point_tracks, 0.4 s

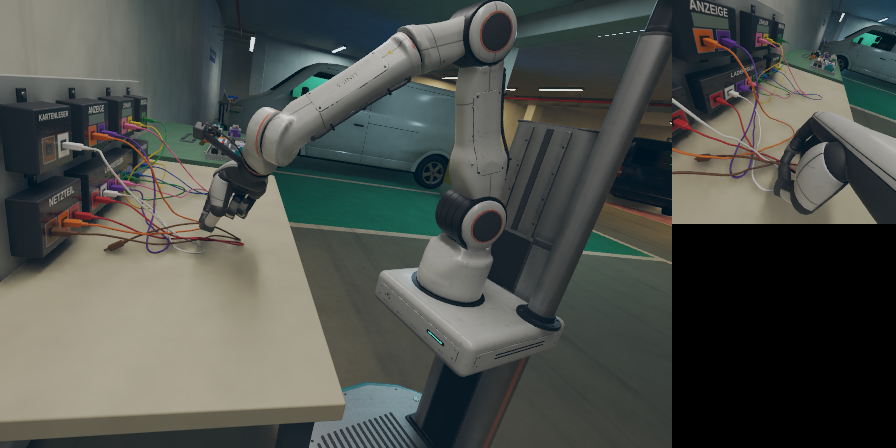R -290 9 772, -51 84 18, -28 -36 89, 0, tips 24 60 155, 26 76 158, 9 64 89, -14 61 80, -31 59 72. Base. Camera 1210, 18 -93 -31
0: (226.9, 179.4, 0.750)
1: (201.8, 228.7, 0.763)
2: (202.3, 225.4, 0.781)
3: (0.024, 0.060, 0.155)
4: (0.026, 0.076, 0.158)
5: (0.009, 0.064, 0.089)
6: (-0.014, 0.061, 0.080)
7: (-0.031, 0.059, 0.072)
base: (0.000, 0.000, 0.000)

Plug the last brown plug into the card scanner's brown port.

0: (244.5, 171.9, 0.759)
1: (219.6, 220.9, 0.772)
2: (219.7, 217.7, 0.789)
3: (0.025, 0.070, 0.150)
4: (0.028, 0.066, 0.152)
5: (0.009, 0.063, 0.089)
6: (-0.015, 0.061, 0.080)
7: (-0.030, 0.059, 0.073)
